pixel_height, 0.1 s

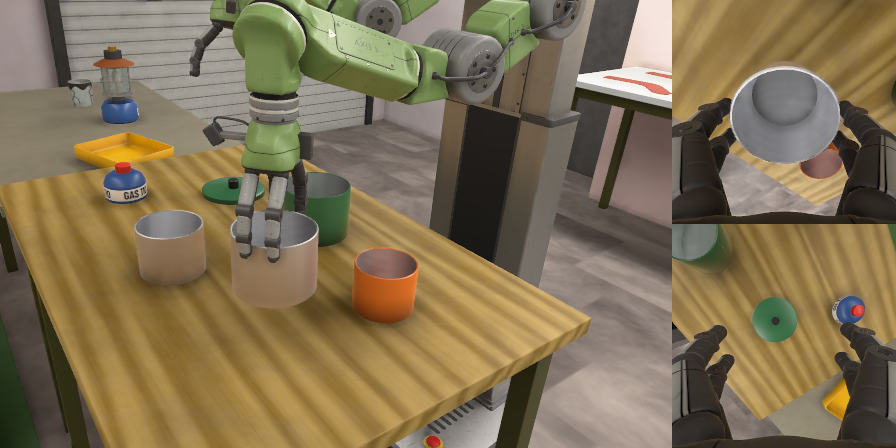R -206 235 1151, -9 97 -23, -99 -11 -9, 119, tips 18 -68 147, 18 67 147, -18 67 147, -18 -67 147. L -68 337 670, 0 100 -1, 21 1 98, 107, tips 19 63 148, 18 -60 147, -18 -60 147, -18 62 147. Camera 490, 2 44 90, 100 -4 0

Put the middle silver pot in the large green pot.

R228073255500500500499t500500500i500500500m500500500r500500500 L283196178500504499485t500491502i500517502m500517502r500480502
